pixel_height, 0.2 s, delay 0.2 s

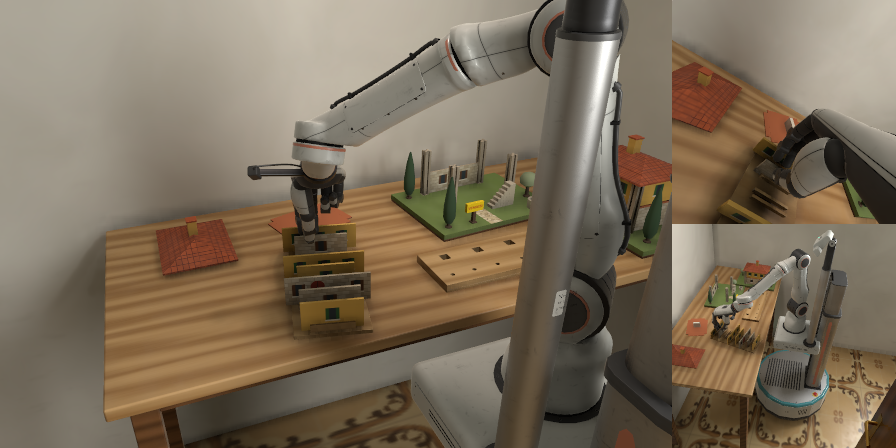R -71 543 1021, -1 100 9, -10 -9 99, 10, tips 21 51 177, 34 82 178, 9 82 178, -14 57 93, -30 55 84. Base. Camera 621, -1 46 89, 100 3 0

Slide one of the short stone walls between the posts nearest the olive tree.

R308233069500500500499t500500500i500500500r500500500l500500500 B500500500
